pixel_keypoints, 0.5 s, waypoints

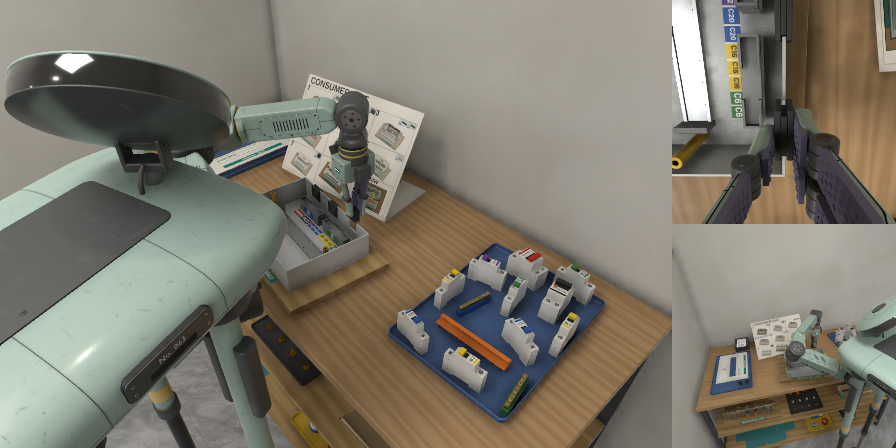R 43 -40 1155, 4 78 63, 84 -36 40, 13. Base. Camera 829, -4 -78 -63

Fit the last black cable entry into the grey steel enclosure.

R516421512512485513520480510 B500500500
